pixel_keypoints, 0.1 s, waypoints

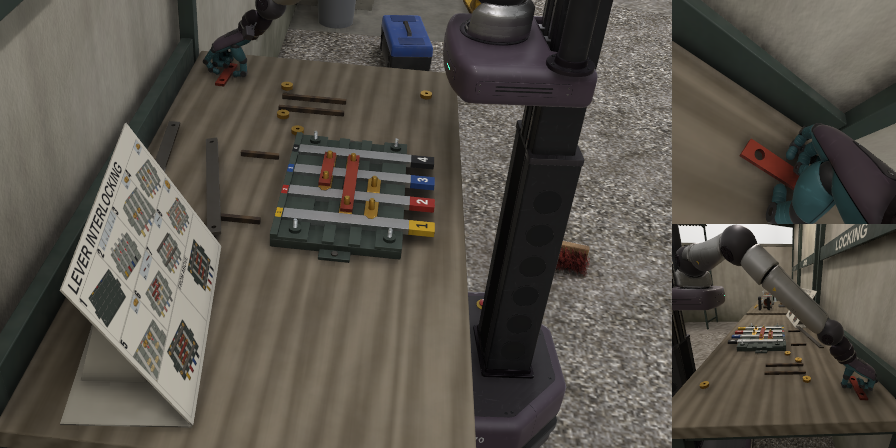R -285 -384 2073, -6 80 60, -98 -16 12, 21, tips 17 22 106, 17 72 108, 6 44 74, -9 40 66, -21 39 59. Base. Camera 951, 5 -80 -60

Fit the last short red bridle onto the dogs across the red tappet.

R389217500400283499382280500t500500500i500501499m500500500l500500500 B500500500
